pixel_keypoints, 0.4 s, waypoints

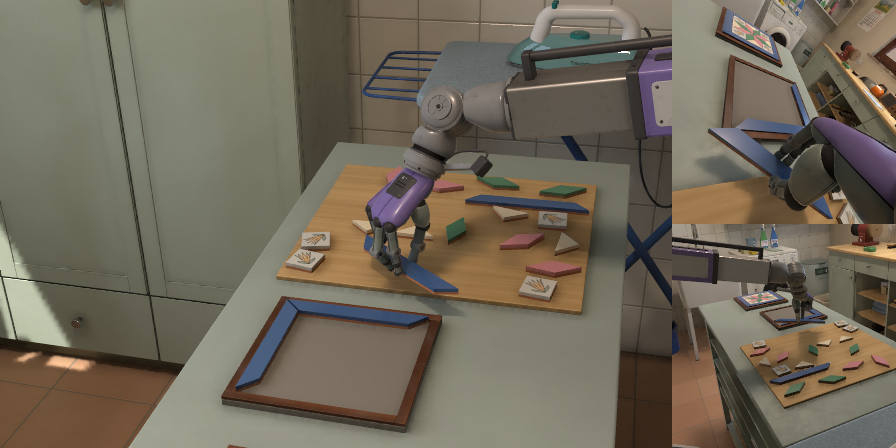R 100 54 1464, 9 86 50, -81 36 -47, 20, tips 15 30 122, 24 64 123, 7 65 123, -8 29 64, -17 31 57. Base. Camera 814, -4 -88 -48

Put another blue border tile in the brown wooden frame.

R555505428574613424556617436t502516494i499492498m499492497r500500498l501500501 B500500500
